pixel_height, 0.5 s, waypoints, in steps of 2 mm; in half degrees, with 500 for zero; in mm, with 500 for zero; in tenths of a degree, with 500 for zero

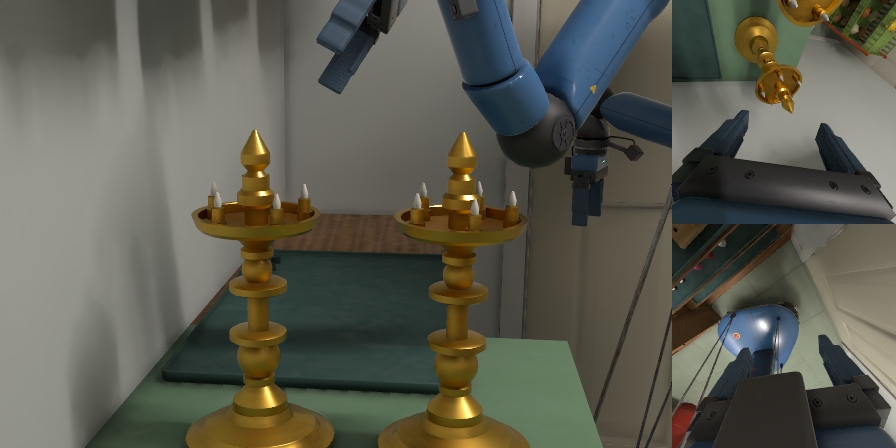R 495 388 1793, 0 100 0, 49 0 87, 94. L -2 48 990, -51 77 -39, 0 -45 -89, 94. Base. Camera 1230, 0 22 98, 100 0 0

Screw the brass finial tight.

done
